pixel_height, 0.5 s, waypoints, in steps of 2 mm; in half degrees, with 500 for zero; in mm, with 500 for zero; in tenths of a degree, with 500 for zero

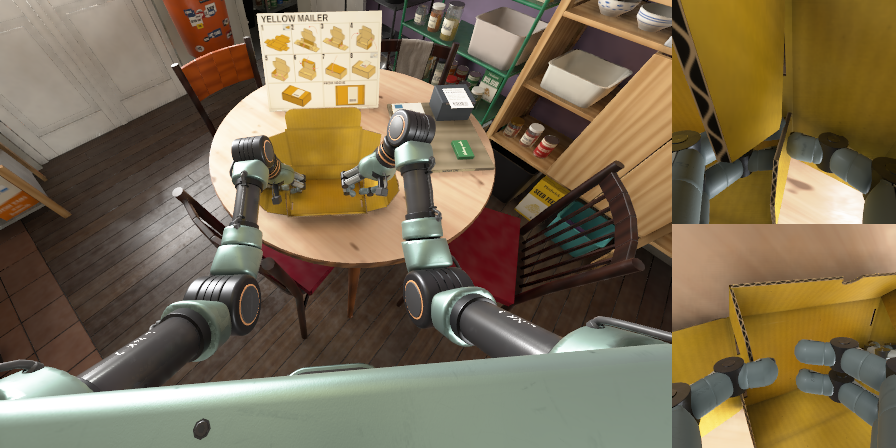R 54 557 461, -40 91 8, -92 -39 -10, 11, tips 0 -13 127, 12 15 130, -12 15 130. L -132 619 529, 19 91 36, -98 19 4, 0, tips 0 10 129, 12 -6 131, -12 -6 130. Base. Camera 1395, 0 84 55, 100 0 0

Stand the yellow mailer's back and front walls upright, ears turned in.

R353185411500501493508t500493504i500500500m500500500 L291190384498500499500t500489494i500513489m500508497 B500500500
